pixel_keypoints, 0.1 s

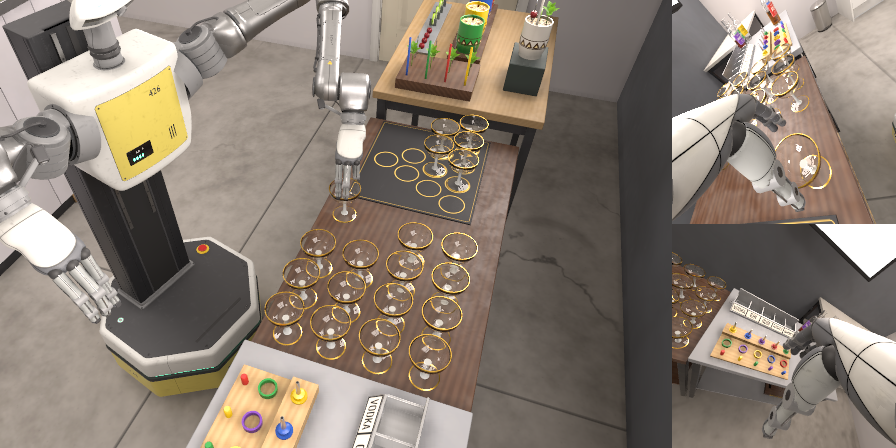R -386 93 802, 0 69 72, 82 41 -40, 104, tips 9 -10 133, 25 112 135, 7 113 135, -11 113 131. L 21 -118 1383, 0 69 72, 8 -72 69, 101, tips 9 8 134, 26 -110 135, 7 -110 136, -11 -44 71. Base. Camera 1043, 0 -69 -72

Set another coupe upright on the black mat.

R218509500 L508379502509410504505458500t500501500m501500500r500500499
